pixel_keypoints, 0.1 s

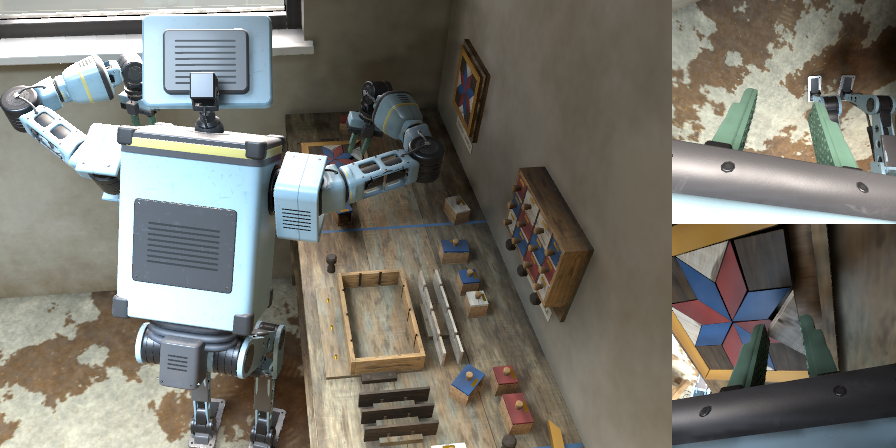R 66 -232 1962, -27 73 63, 96 12 26, 30. L -584 -290 1922, -2 74 67, 92 28 -29, 49. Base. Camera 1211, 2 -74 -68

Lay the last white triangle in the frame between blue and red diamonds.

R532344502514389502526392501 L303307500 B500500500
